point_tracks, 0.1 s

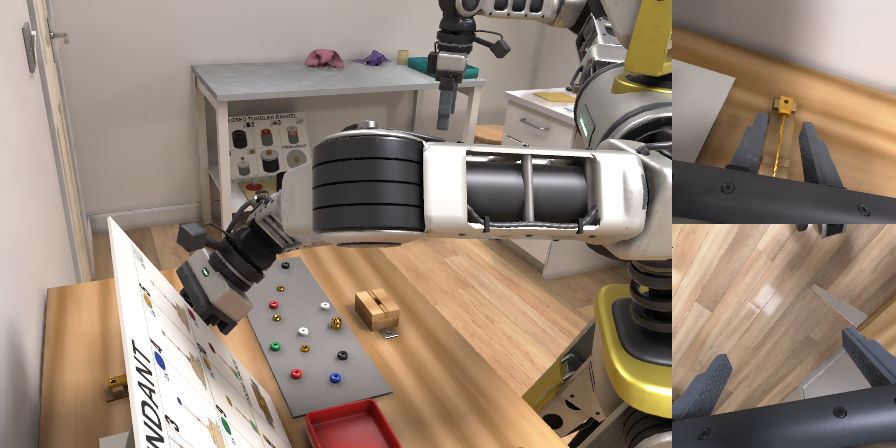R 211 -208 1130, -4 90 44, -26 41 -87, 110. L -217 148 716, -71 71 -5, -45 -40 80, 32. Base. Camera 506, 4 -90 -44
0: (453.5, 49.5, 1.077)
1: (448.8, 105.9, 1.187)
2: (441.8, 123.1, 1.073)
10: (226.2, 274.4, 0.721)
11: (150.8, 333.3, 0.736)
12: (160.0, 357.7, 0.695)
base: (0.000, 0.000, 0.000)

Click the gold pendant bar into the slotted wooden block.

0: (453.4, 49.6, 1.078)
1: (448.8, 106.0, 1.187)
2: (441.8, 123.2, 1.073)
10: (225.3, 275.8, 0.722)
11: (150.0, 334.6, 0.737)
12: (159.2, 359.1, 0.696)
